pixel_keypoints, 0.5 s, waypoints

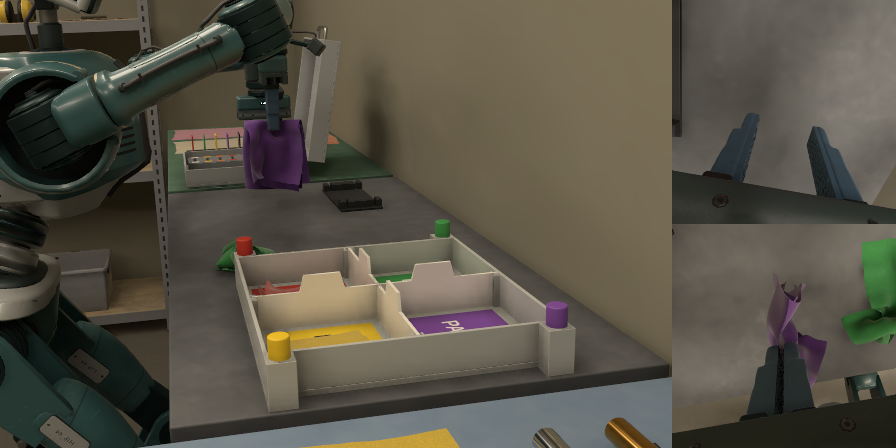R -113 -182 1448, 3 96 27, 20 26 -95, 3. L -152 -156 1732, 3 97 25, -98 7 -18, 44. Base. Camera 401, -4 -97 -25

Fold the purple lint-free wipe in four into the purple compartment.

R433247500436347502437351498 L426307500414392500444390500
